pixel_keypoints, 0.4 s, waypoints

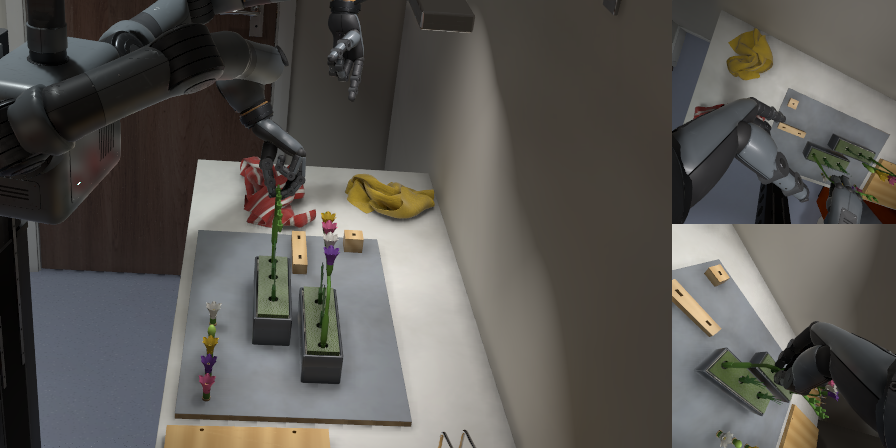R -110 -63 1863, -14 99 7, 98 13 14, 2, tips 17 38 123, 24 56 124, 6 56 124, -14 43 56. L 9 -304 2020, -31 82 -48, -26 -55 -79, 70, tips 17 12 122, 29 -105 124, 6 -44 75, -13 -41 66. Base. Camera 1092, 9 -87 -48

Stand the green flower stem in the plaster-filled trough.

R451357500437450501445451500t502513495i499493497m500494497r500500500 L520216500498255499509302501t500500500i500500500m500500499r500500500 B500500500
